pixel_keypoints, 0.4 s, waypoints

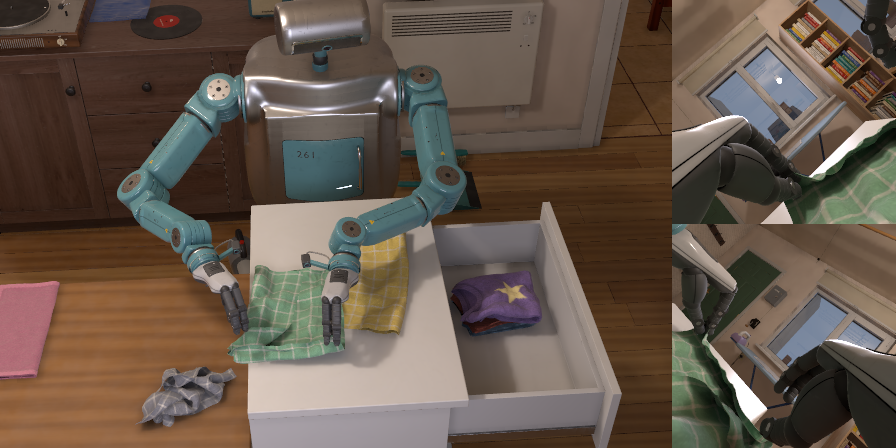R -192 199 1822, 31 95 4, 33 -7 -94, 31, tips 15 23 125, 21 70 126, 4 69 125. L -9 223 1804, -4 100 1, 8 0 100, 0, tips 14 -38 126, 22 -50 125, 4 -49 125. Base. Camera 1600, -2 -76 -65

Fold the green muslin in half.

R402576504412663502413667504t500500500i500500500m500500500 L496577499495668499494670499t502489497i499506498m500502499 B499500500
